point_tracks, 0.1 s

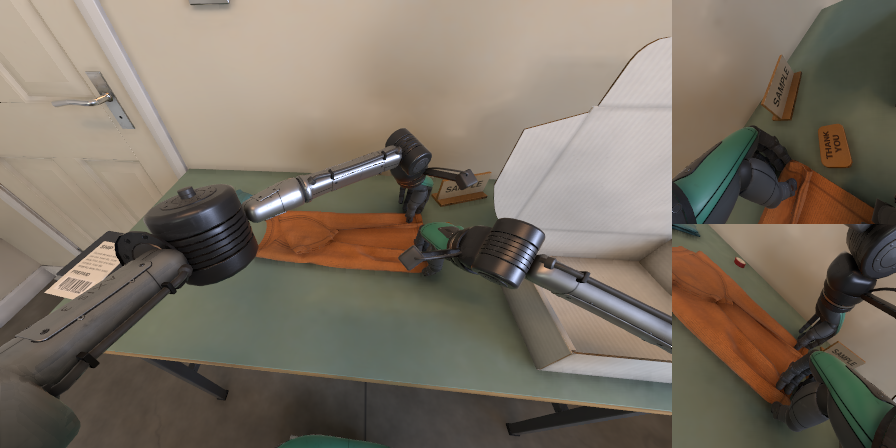R 180 80 492, 3 64 77, -7 -76 64, 17, tips 15 30 124, 21 62 126, 4 63 125, -13 61 122, -28 65 109. L 191 -24 596, -3 76 65, -59 52 -62, 19, tips 15 -29 125, 21 -64 125, 4 -62 125, -13 -63 122, -28 -65 109. Base. Head 7 33. Camera 425, -2 -71 -71
0: (440.8, 224.6, 0.400)
1: (425.7, 270.0, 0.480)
2: (420.2, 254.3, 0.504)
3: (0.015, 0.030, 0.124)
4: (0.021, 0.062, 0.126)
5: (0.004, 0.063, 0.125)
6: (-0.013, 0.061, 0.122)
7: (-0.028, 0.065, 0.109)
10: (425.1, 169.8, 0.517)
11: (408.8, 217.3, 0.584)
12: (415.0, 209.5, 0.608)
13: (0.015, -0.029, 0.125)
14: (0.021, -0.064, 0.125)
15: (0.004, -0.062, 0.125)
16: (-0.013, -0.063, 0.122)
17: (-0.028, -0.065, 0.109)
base: (0.000, 0.000, 0.000)
head: (0.114, 0.580)

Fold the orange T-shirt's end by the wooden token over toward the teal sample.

0: (440.0, 223.6, 0.404)
1: (424.5, 267.2, 0.486)
2: (420.3, 255.2, 0.504)
3: (0.015, 0.034, 0.124)
4: (0.021, 0.055, 0.126)
5: (0.004, 0.058, 0.125)
6: (-0.013, 0.055, 0.122)
7: (-0.028, 0.059, 0.109)
10: (424.6, 170.5, 0.518)
11: (409.1, 217.1, 0.587)
12: (413.9, 211.0, 0.606)
13: (0.015, -0.033, 0.124)
14: (0.021, -0.059, 0.125)
15: (0.004, -0.057, 0.125)
16: (-0.013, -0.058, 0.122)
17: (-0.028, -0.060, 0.109)
